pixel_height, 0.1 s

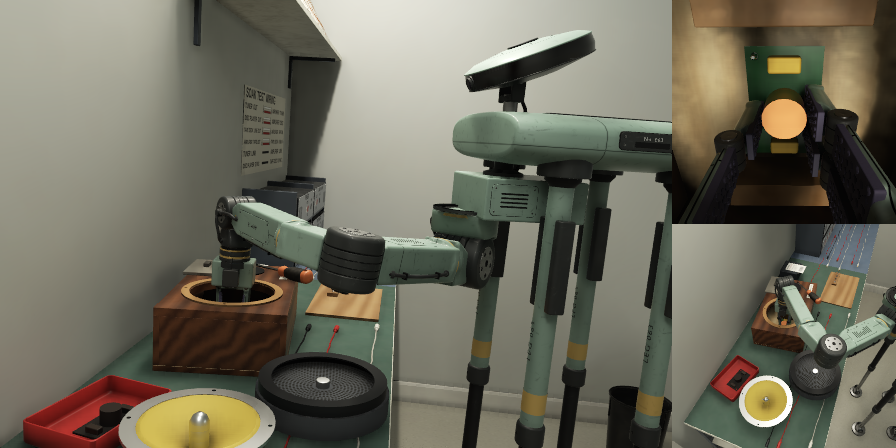R -195 413 1154, -1 100 1, 100 1 0, 30. Base. Camera 462, 1 15 99, 100 -7 0

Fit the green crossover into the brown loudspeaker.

R230325050499500499515 B500500500
